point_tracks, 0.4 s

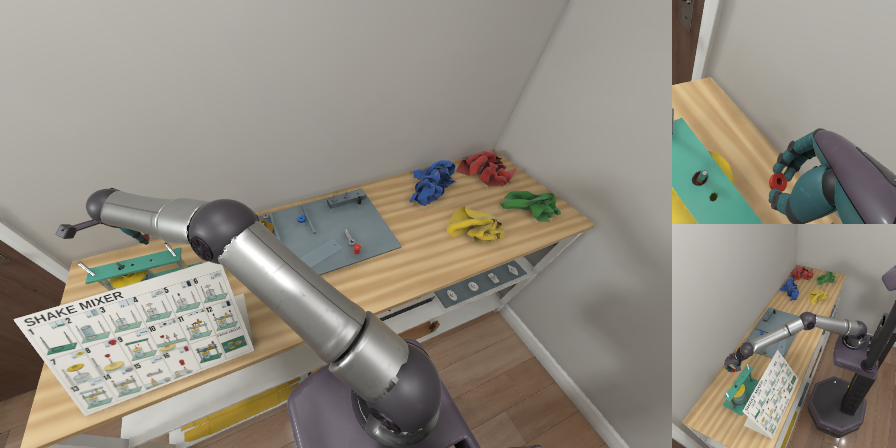R -554 37 787, 0 66 75, -59 -61 53, 17, tips 15 31 124, 24 63 126, 6 62 125, -10 42 56, -22 42 51. Base. Camera 833, 0 -66 -75
0: (117.4, 206.5, 0.697)
1: (143.8, 239.9, 0.778)
2: (141.1, 231.8, 0.797)
3: (0.015, 0.031, 0.124)
4: (0.024, 0.063, 0.126)
5: (0.006, 0.062, 0.125)
6: (-0.010, 0.042, 0.056)
7: (-0.022, 0.042, 0.051)
base: (0.000, 0.000, 0.000)

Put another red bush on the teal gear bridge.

0: (80.1, 219.4, 0.648)
1: (112.5, 251.3, 0.734)
2: (109.7, 246.8, 0.743)
3: (0.016, 0.039, 0.122)
4: (0.023, 0.059, 0.124)
5: (0.007, 0.058, 0.124)
6: (-0.011, 0.043, 0.056)
7: (-0.021, 0.041, 0.052)
